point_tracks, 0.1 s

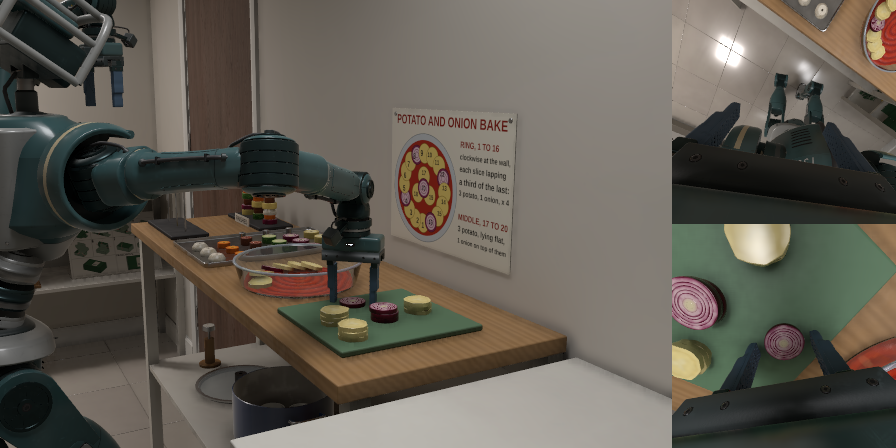R 33 138 1352, 0 98 19, -96 -5 26, 66. L -503 -266 1543, 0 98 19, 71 13 -69, 110. Base. Camera 420, 0 -98 -19
0: (352.3, 233.9, 1.330)
1: (374.4, 297.6, 1.341)
2: (330.3, 294.2, 1.364)
10: (99.0, 43.0, 1.520)
11: (117.7, 100.5, 1.498)
12: (88.6, 99.8, 1.587)
base: (0.000, 0.000, 0.000)

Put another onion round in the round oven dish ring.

0: (352.3, 233.8, 1.331)
1: (368.9, 297.0, 1.345)
2: (335.6, 294.4, 1.362)
10: (99.2, 43.1, 1.520)
11: (117.8, 100.6, 1.498)
12: (88.7, 99.9, 1.588)
